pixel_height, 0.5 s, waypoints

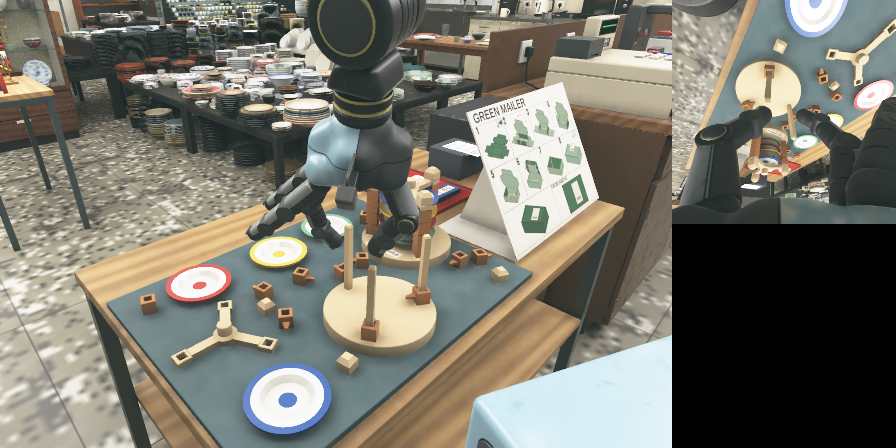R 24 289 506, -2 97 24, -97 -7 23, 33, tips 0 -29 176, 30 123 159, 0 27 178, -30 123 159. Camera 480, 0 47 88, 100 0 0

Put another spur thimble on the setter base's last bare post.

R299248157481468498499t500500500i500502498m500500500r500503498
